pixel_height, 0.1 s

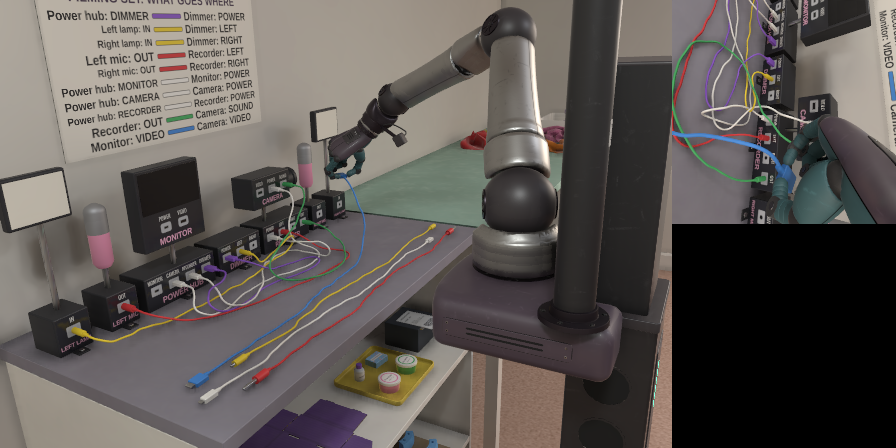R 0 329 1441, -16 86 48, -92 5 -39, 8, tips 18 31 107, 18 62 108, 7 45 63, -10 43 56, -22 41 51. Base. Camera 519, -1 30 95, 100 5 0

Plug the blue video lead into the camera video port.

R321177199500474500492t499505497i501493496m500500499r500500500l500501500 B500500500
